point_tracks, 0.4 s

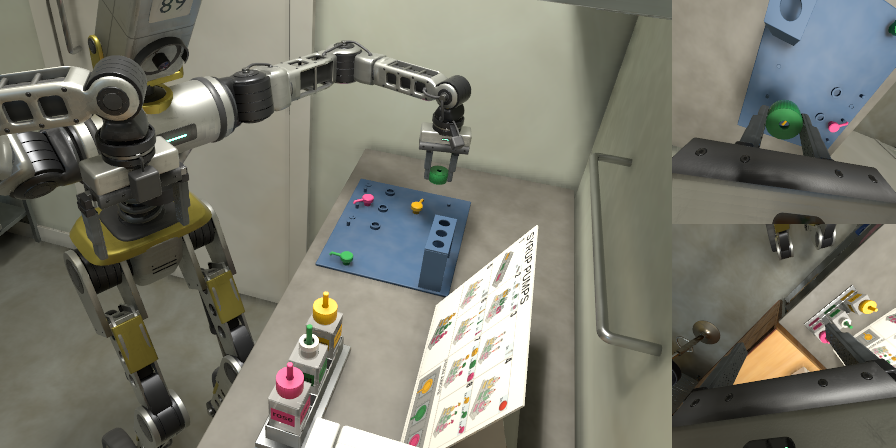R -262 10 822, -5 80 60, 74 -37 55, 110. L 241 -116 1420, -5 80 60, -99 -12 8, 42. Base. Camera 920, 5 -80 -60
0: (128.2, 154.1, 0.750)
1: (95.9, 249.4, 0.786)
2: (184.2, 213.1, 0.858)
10: (445.5, 128.0, 1.348)
11: (424.3, 172.0, 1.422)
12: (450.9, 174.9, 1.418)
base: (0.000, 0.000, 0.000)

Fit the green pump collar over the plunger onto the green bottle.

0: (128.2, 154.1, 0.750)
1: (96.0, 249.5, 0.786)
2: (184.3, 213.2, 0.858)
10: (432.1, 123.2, 1.243)
11: (412.0, 174.1, 1.308)
12: (436.1, 171.3, 1.322)
